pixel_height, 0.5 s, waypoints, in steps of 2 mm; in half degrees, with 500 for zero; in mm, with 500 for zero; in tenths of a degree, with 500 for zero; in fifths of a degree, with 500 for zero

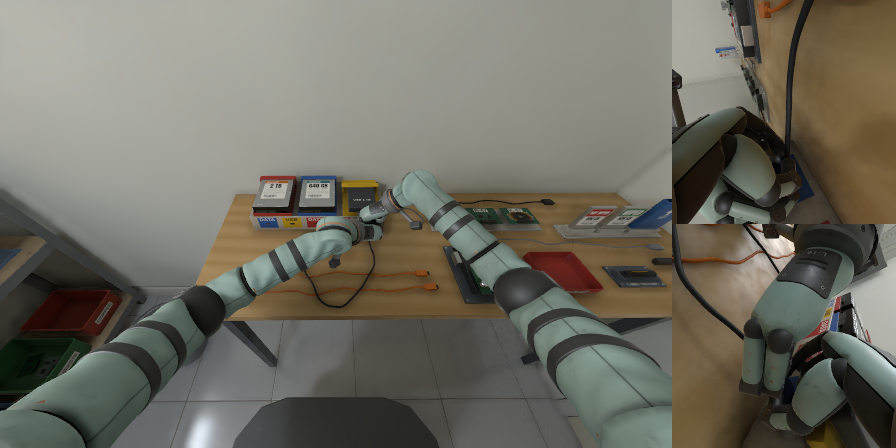R 91 505 443, -2 97 23, -100 -1 -4, 11, tips 14 22 91, 14 54 92, 5 37 53. L 92 503 430, 0 66 75, -100 0 0, 0, tips 15 -31 91, 15 -49 92, 5 -37 62. Base. Head 0 40. Camera 1350, 0 74 67, 100 0 0

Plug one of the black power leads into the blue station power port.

R366227422500500500489t500510496i502488494m500500501 L366229423500500500510t496508502i498494501m500500500 B500500500
